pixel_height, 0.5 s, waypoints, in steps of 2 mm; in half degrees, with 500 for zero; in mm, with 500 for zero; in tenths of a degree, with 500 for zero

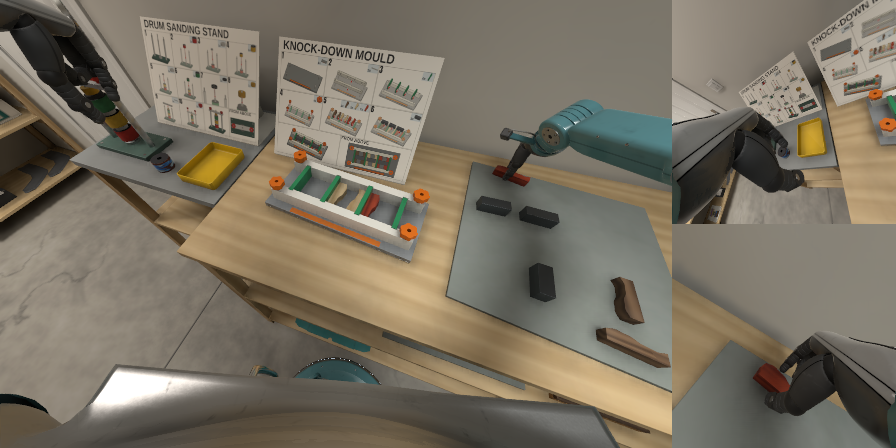R 493 439 488, 0 100 0, 59 0 80, 23, tips 15 21 124, 15 74 126, 6 43 74. L -335 165 327, 0 100 1, 18 1 -98, 26, tips 15 -18 124, 15 -76 125, 6 -43 74. Base. Camera 1290, 0 82 57, 100 0 0

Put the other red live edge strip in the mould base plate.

R508170426500500500489t500508500i500493499m500500499 L102101563500500500499t500500500i499500500m500500499 B500500500
